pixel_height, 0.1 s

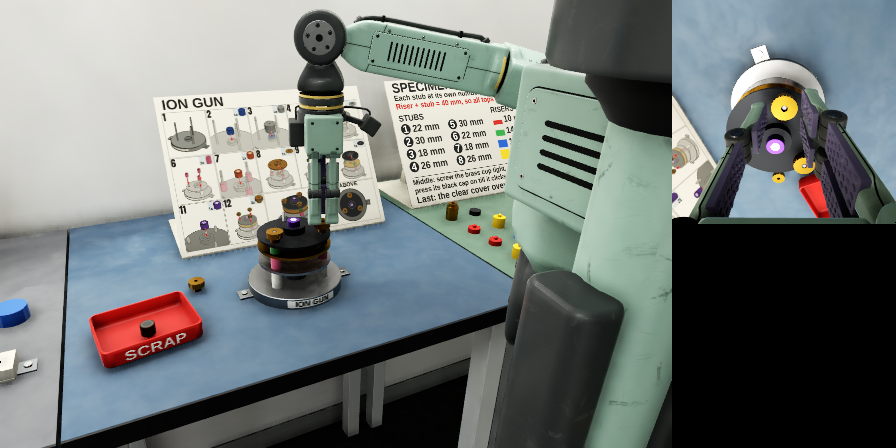R -20 280 698, 0 100 0, 14 0 -99, 30. Base. Camera 418, 0 40 92, 100 -1 0

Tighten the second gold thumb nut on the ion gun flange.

R321206138500443500500 B500500500
